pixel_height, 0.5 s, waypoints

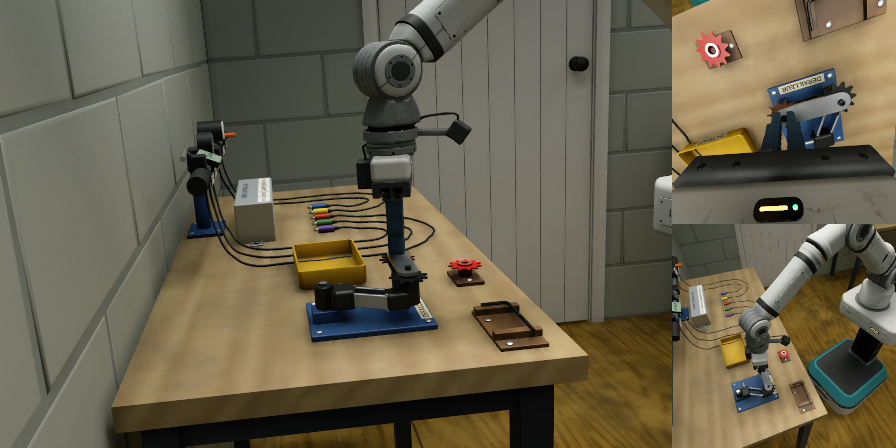R 61 266 917, 0 100 -1, -12 -1 -99, 7. Camera 352, -2 25 97, 100 7 0

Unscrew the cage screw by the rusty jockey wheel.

R396243085500374501493
